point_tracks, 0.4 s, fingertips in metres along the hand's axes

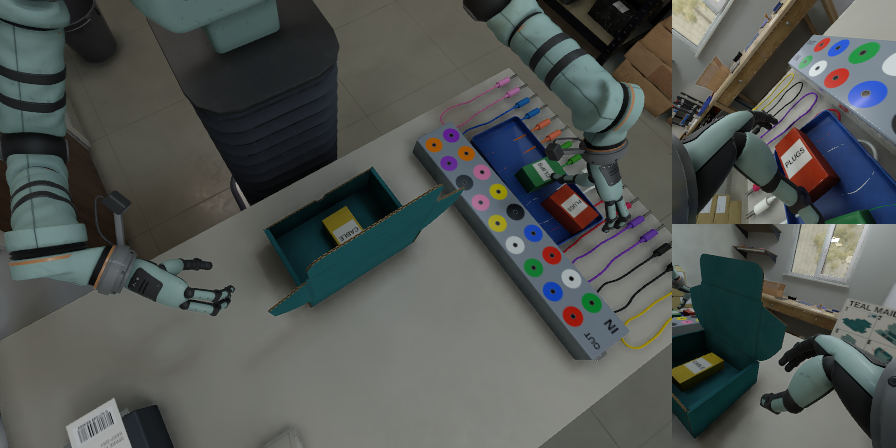R -178 82 542, 52 0 85, 67 62 -41, 44, tips 13 11 104, 17 67 105, 3 67 105. L 463 -39 696, 1 34 94, -60 -75 27, 81, tips 13 27 92, 18 -103 95, 3 -105 95. Base. Camera 697, 0 -34 -94
0: (135.1, 290.7, 0.440)
1: (203.9, 263.8, 0.556)
2: (226.9, 293.1, 0.529)
3 thumb: (0.013, 0.011, 0.104)
4 index: (0.017, 0.067, 0.105)
5 middle: (0.003, 0.067, 0.105)
10: (624.4, 173.2, 0.584)
11: (557.6, 183.7, 0.710)
12: (599.0, 222.4, 0.683)
13 thumb: (0.013, 0.027, 0.092)
14 index: (0.018, -0.103, 0.095)
15 middle: (0.003, -0.105, 0.095)
base: (0.000, 0.000, 0.000)

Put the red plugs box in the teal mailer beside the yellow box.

0: (135.0, 290.7, 0.440)
1: (203.8, 263.7, 0.556)
2: (226.9, 293.1, 0.529)
3 thumb: (0.013, 0.010, 0.104)
10: (615.3, 178.5, 0.600)
11: (551.6, 187.7, 0.727)
12: (591.7, 225.7, 0.700)
13 thumb: (0.013, 0.020, 0.099)
14 index: (0.018, -0.094, 0.101)
15 middle: (0.003, -0.097, 0.102)
